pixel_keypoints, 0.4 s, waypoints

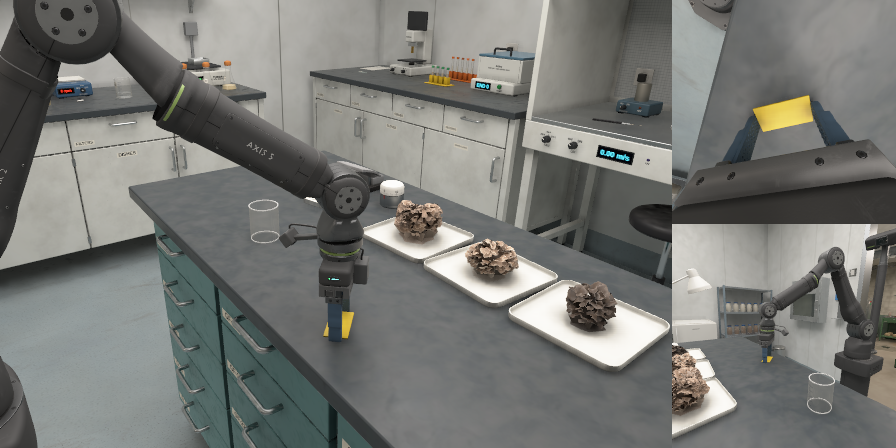R 6 157 862, 0 92 40, 17 -39 90, 74. Camera 500, 0 -92 -40

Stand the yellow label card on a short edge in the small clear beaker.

R489545482475665491503624476
